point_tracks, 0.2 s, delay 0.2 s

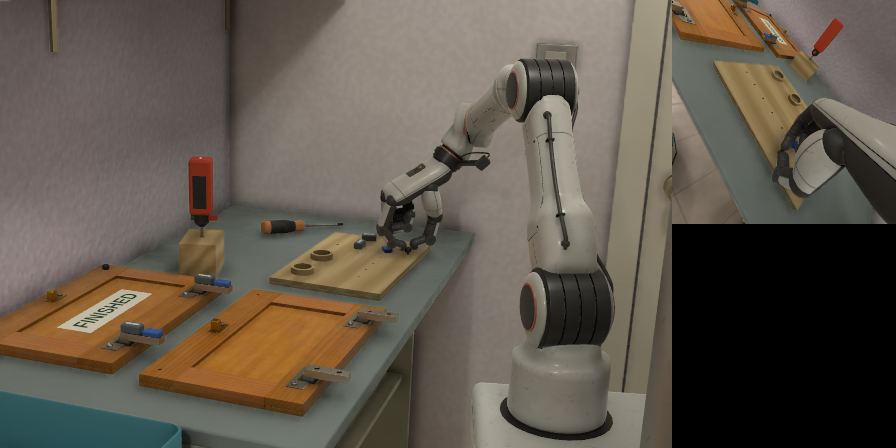R 147 54 1978, -3 96 27, -98 2 -18, 0, tips 25 52 154, 26 79 157, 9 62 97, -14 58 86, -31 57 78. Camera 1391, 3 -96 -26
0: (409.1, 192.6, 1.946)
1: (410.7, 249.0, 1.979)
2: (401.3, 249.1, 1.976)
3: (0.025, 0.052, 0.154)
4: (0.026, 0.079, 0.157)
5: (0.009, 0.062, 0.097)
6: (-0.014, 0.058, 0.086)
7: (-0.031, 0.057, 0.078)

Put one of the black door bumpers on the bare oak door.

0: (408.0, 178.6, 1.932)
1: (409.6, 235.6, 1.965)
2: (400.2, 235.8, 1.962)
3: (0.025, 0.054, 0.153)
4: (0.026, 0.078, 0.155)
5: (0.009, 0.062, 0.098)
6: (-0.015, 0.058, 0.086)
7: (-0.030, 0.057, 0.078)
